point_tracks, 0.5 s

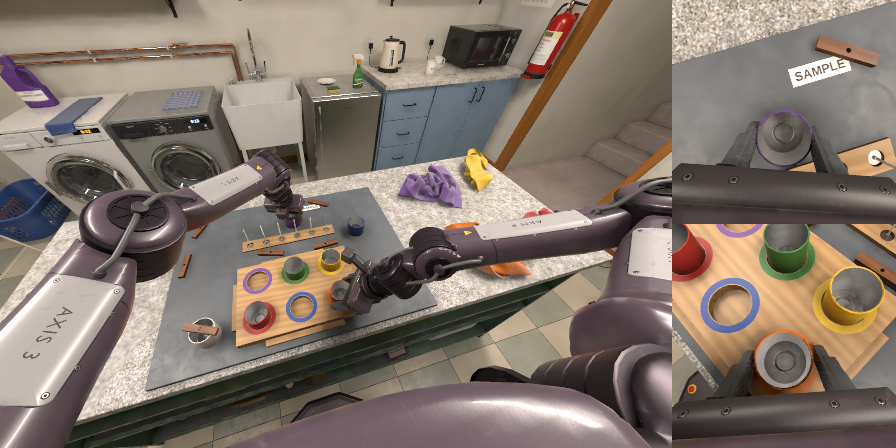R 13 179 585, -52 39 76, 41 -67 62, 66. L -152 -25 777, 4 38 92, 99 7 -8, 55. Base. Camera 599, 0 -68 -74
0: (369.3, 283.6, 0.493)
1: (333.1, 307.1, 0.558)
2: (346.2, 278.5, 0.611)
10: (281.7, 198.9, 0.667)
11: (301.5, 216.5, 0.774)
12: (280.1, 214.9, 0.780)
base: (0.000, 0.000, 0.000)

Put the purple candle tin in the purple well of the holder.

0: (371.6, 272.8, 0.461)
1: (332.0, 301.0, 0.523)
2: (347.5, 268.1, 0.583)
10: (278.7, 185.2, 0.629)
11: (298.5, 205.7, 0.737)
12: (279.0, 204.3, 0.743)
